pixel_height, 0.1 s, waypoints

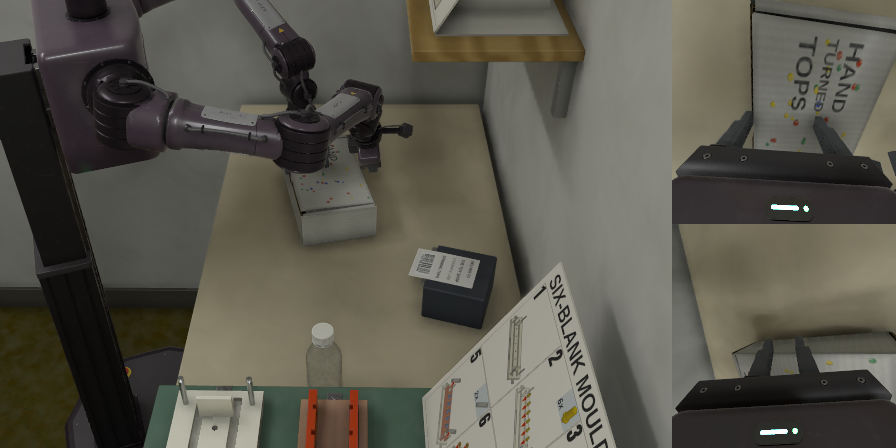R 67 1051 1509, 12 87 49, 5 48 -87, 30. L -89 1072 1524, 4 100 1, 98 -5 21, 84. Base. Camera 1174, -1 64 77, 100 2 0

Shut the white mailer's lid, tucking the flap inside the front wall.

R374166130510514495500 L305166096499501503499 B500500500
